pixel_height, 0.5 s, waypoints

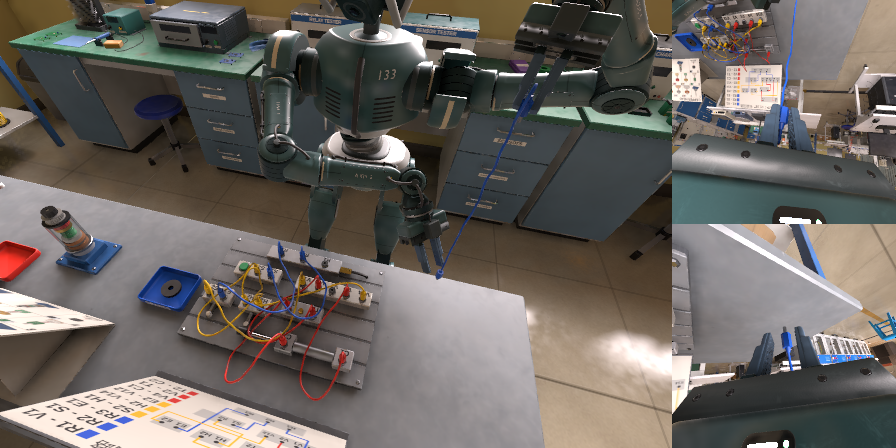R 239 617 430, 32 78 -55, 87 -1 49, 30. L 285 217 440, -37 76 -53, 81 -1 -58, 13. Base. Camera 710, 1 74 67, 100 -1 0

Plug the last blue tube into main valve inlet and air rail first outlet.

R438271090500500500500 L527101493500500500487
